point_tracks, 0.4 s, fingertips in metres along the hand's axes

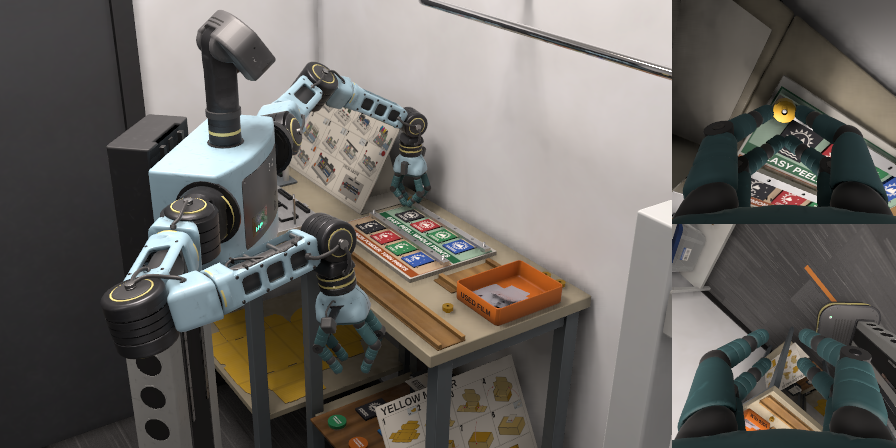R 29 219 1432, 19 90 39, -95 7 29, 30, tips 19 -23 131, 19 23 131, -19 23 131, -19 -23 131. L 198 -65 2376, 1 90 44, 89 19 -42, 19, tips 18 18 131, 19 -17 131, -19 -6 128, -19 7 129. Base. Camera 1018, -2 -90 -44
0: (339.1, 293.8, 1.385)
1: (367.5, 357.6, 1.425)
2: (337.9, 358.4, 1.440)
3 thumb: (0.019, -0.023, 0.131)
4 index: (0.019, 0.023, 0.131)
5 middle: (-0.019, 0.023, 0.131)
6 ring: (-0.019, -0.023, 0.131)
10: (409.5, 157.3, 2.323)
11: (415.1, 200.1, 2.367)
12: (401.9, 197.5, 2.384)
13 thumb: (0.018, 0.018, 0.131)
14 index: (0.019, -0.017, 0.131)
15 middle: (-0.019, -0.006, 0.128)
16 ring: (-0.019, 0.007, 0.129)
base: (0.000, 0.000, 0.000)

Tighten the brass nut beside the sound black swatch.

0: (339.0, 293.9, 1.385)
1: (367.6, 357.7, 1.425)
2: (337.8, 358.4, 1.440)
4 index: (0.019, 0.024, 0.131)
10: (407.8, 156.4, 2.326)
11: (409.8, 199.1, 2.372)
12: (403.7, 196.8, 2.385)
13 thumb: (0.018, -0.013, 0.114)
14 index: (0.019, 0.025, 0.102)
15 middle: (-0.019, 0.025, 0.104)
16 ring: (-0.019, -0.024, 0.104)
